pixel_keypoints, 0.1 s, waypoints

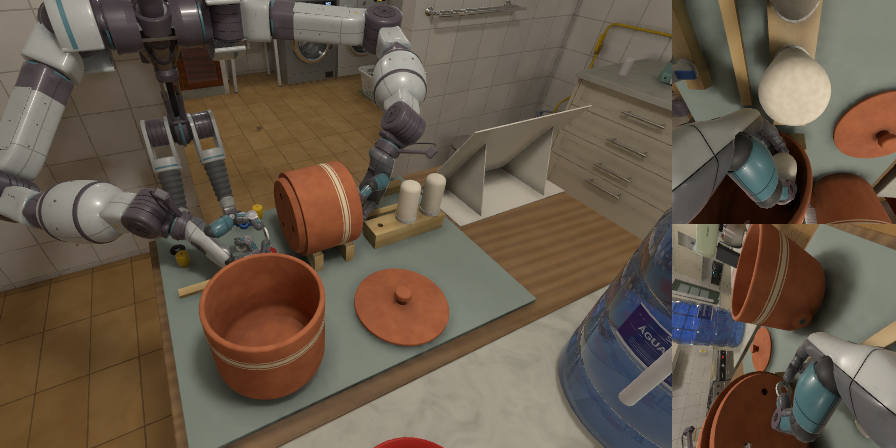R -154 24 822, 90 -25 35, 33 93 -17, 11, tips 24 35 133, 26 78 136, 9 55 84. L 40 -26 873, -56 64 -52, 14 -55 -82, 42, tips 21 -27 153, 29 -88 154, 6 -90 154. Base. Camera 656, 2 -77 -64

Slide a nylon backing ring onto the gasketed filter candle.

R376537499428507499432522501t500501499i500496499m500500500 L541438500517473507514490493t502471492i499519495m500511497 B499500500
